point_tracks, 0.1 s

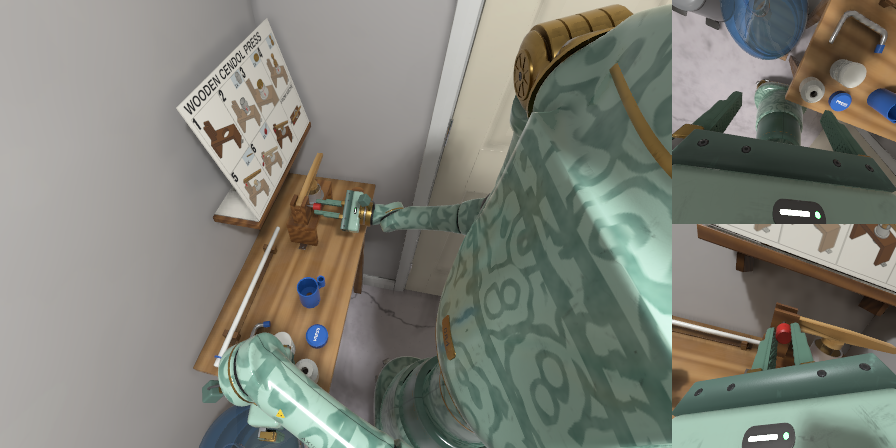R -47 -48 885, -97 -14 18, 17 -98 14, 20. L -97 321 571, 5 62 78, 7 -78 62, 110. Base. Camera 1620, -5 -62 -78
0: (360.0, 212.0, 0.864)
1: (317.5, 213.1, 0.882)
2: (320.0, 199.5, 0.888)
10: (268.7, 382.0, 0.477)
11: (288.3, 359.2, 0.611)
12: (276.0, 438.8, 0.531)
base: (0.000, 0.000, 0.000)

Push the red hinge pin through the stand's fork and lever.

0: (357.6, 212.0, 0.865)
1: (315.9, 209.7, 0.885)
2: (317.1, 202.9, 0.887)
10: (268.7, 381.9, 0.477)
11: (288.2, 359.2, 0.611)
12: (276.0, 438.8, 0.531)
